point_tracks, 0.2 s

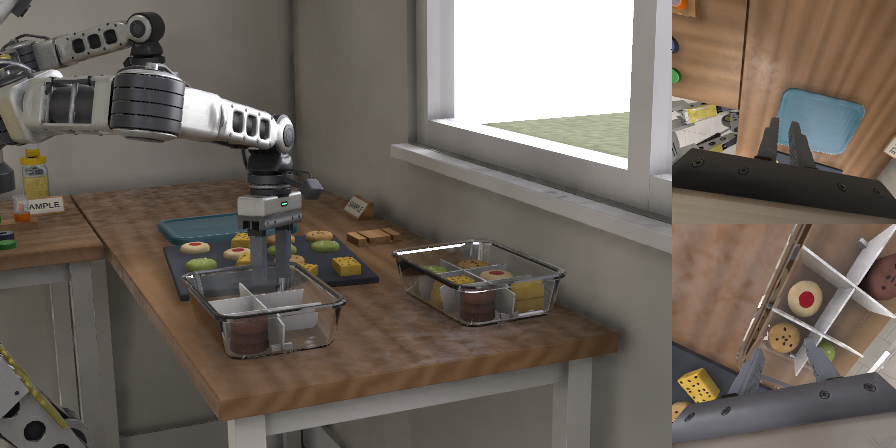R -98 74 1577, 1 99 13, -47 12 -88, 56. L -372 -186 2119, 3 97 23, 93 -11 35, 15. Base. Camera 1268, -3 -97 -22
0: (269.2, 193.2, 1.561)
1: (283.3, 268.3, 1.610)
2: (257.1, 276.4, 1.544)
10: (147.6, 71.7, 2.092)
11: (160.3, 130.5, 2.125)
12: (143.1, 131.8, 2.113)
base: (0.000, 0.000, 0.000)

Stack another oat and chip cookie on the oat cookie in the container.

0: (270.0, 166.2, 1.571)
1: (284.9, 241.0, 1.623)
2: (257.2, 248.8, 1.553)
